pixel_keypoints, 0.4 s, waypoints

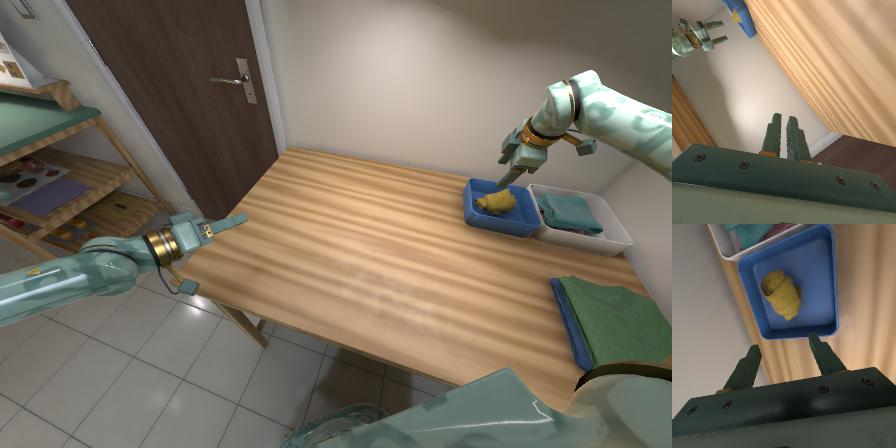R 441 -138 589, 12 38 92, -30 89 -34, 66. L -206 -10 475, 68 -36 64, -64 15 75, 9. Base. Head -17 49. Camera 509, 0 -66 -75

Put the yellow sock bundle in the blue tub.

R691348452660384461658425460 L339527499401493504406489494 E499500
